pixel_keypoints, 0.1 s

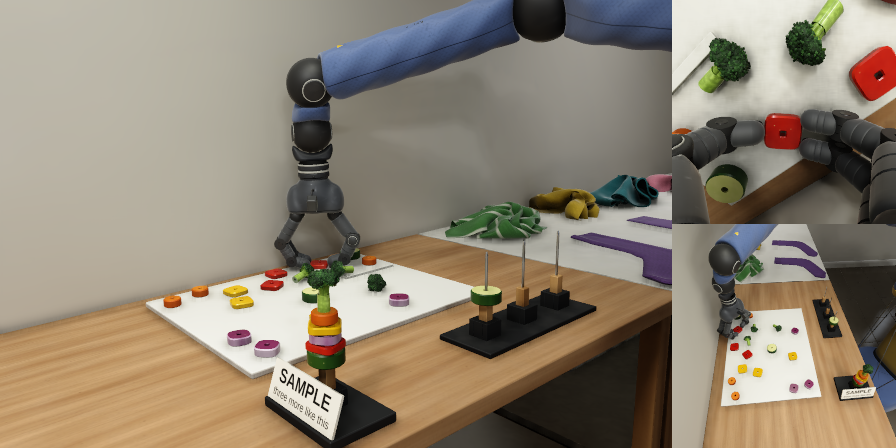R -35 84 1197, 4 98 22, -99 2 10, 32, tips 0 -29 158, 15 24 160, -15 26 159. Camera 349, -4 -98 -21

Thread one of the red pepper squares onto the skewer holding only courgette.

R480475501492563501473564500t500511496i500494497m500491497
